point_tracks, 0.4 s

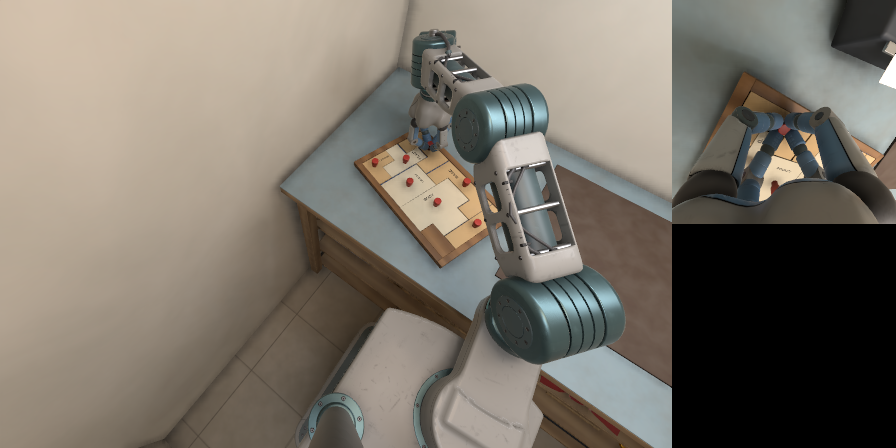R 253 -219 867, 21 48 85, 36 77 -53, 11, tips 0 -15 157, 15 0 157, 0 16 157, -16 0 156. Base. Camera 727, 0 -44 -90
0: (431.7, 105.7, 0.765)
1: (426.7, 137.6, 0.875)
2: (432.7, 145.0, 0.859)
3: (0.000, -0.015, 0.157)
4: (0.015, 0.000, 0.157)
5: (0.000, 0.016, 0.157)
6: (-0.016, 0.000, 0.156)
base: (0.000, 0.000, 0.000)

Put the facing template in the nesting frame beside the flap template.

0: (431.7, 105.7, 0.765)
1: (425.2, 135.7, 0.879)
2: (434.2, 146.9, 0.854)
3: (0.000, -0.025, 0.157)
4: (0.025, 0.000, 0.157)
5: (0.000, 0.025, 0.157)
6: (-0.025, 0.000, 0.156)
